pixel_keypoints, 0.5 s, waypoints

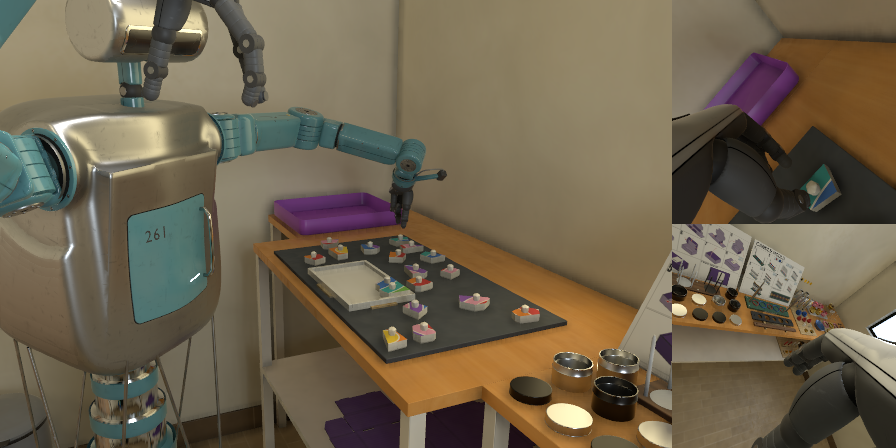R -125 -125 544, 0 96 26, 91 11 -40, 96, tips 15 -12 123, 21 106 124, 4 106 125. L 179 -8 1622, 0 96 26, 22 26 -94, 16, tips 15 -25 125, 15 -69 126, 6 -43 74. Base. Camera 496, 0 -97 -26

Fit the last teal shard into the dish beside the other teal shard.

R357113500316296500419299500 L565439503564505505561501500t500499500i500500500m500500500 B500500500
